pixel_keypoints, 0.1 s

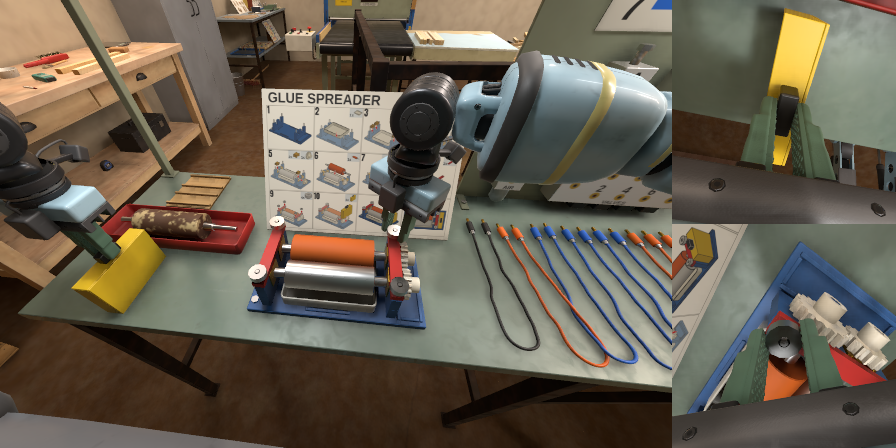R 108 10 439, 1 69 72, 66 54 -52, 27. L -391 44 407, -1 70 71, 99 8 -7, 13. Base. Head 6 46. Camera 426, 0 -70 -72

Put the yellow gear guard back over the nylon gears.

R572424499554503485562512517 L205449492273535494261534492
